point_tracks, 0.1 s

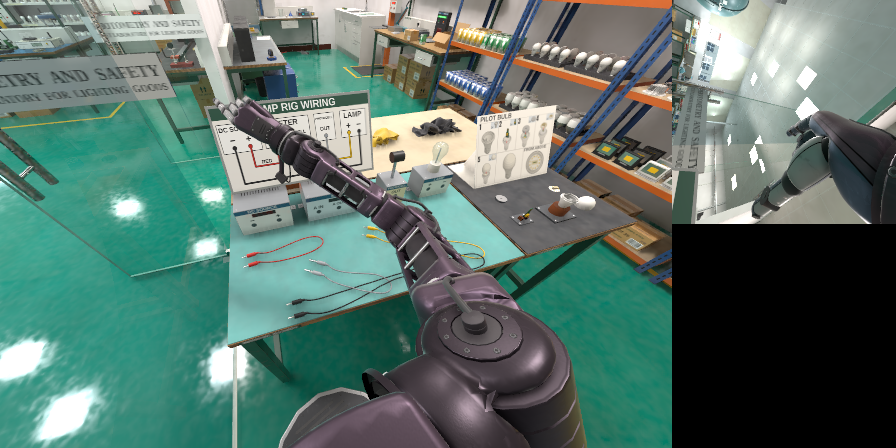R -219 -250 510, -54 -62 57, -63 -14 -76, 61, tips 13 -11 103, 13 89 104, 5 37 62, -9 34 56, -18 32 50. Base. Camera 1442, 0 -68 -74
0: (256.8, 133.7, 0.442)
1: (254.6, 121.5, 0.540)
2: (220.4, 103.2, 0.479)
3: (0.013, -0.011, 0.103)
4: (0.013, 0.089, 0.104)
5: (0.005, 0.037, 0.062)
6: (-0.009, 0.034, 0.056)
7: (-0.018, 0.032, 0.050)
base: (0.000, 0.000, 0.000)

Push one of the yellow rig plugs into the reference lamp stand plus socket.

0: (294.8, 144.3, 0.498)
1: (286.9, 152.8, 0.616)
2: (266.5, 127.3, 0.566)
3: (0.013, -0.010, 0.103)
4: (0.014, 0.089, 0.104)
5: (0.005, 0.036, 0.063)
7: (-0.017, 0.032, 0.050)
